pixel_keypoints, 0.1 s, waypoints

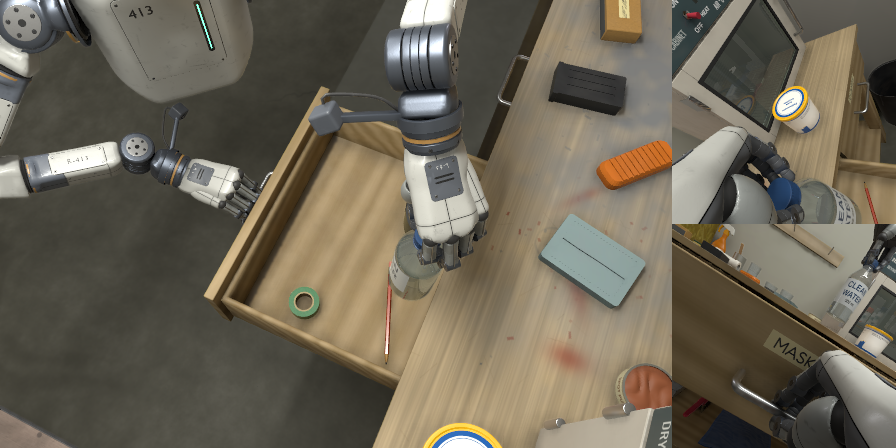R -150 -48 1063, 58 40 71, 74 9 -66, 0, tips 15 41 123, 23 57 127, 4 54 126, -13 54 124, -28 59 110. L 103 16 670, 3 39 92, -29 -88 38, 24, tips 15 -27 124, 21 -64 125, 3 -68 126, -12 -61 122, -28 -63 109. Camera 985, -3 -39 -92

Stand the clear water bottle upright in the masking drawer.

R369412503412457503419458503t502516493i497481493m501494497r501494498l501495499 L563439533552491523561522532t502476491i499514495m501511496r500499500l500500500
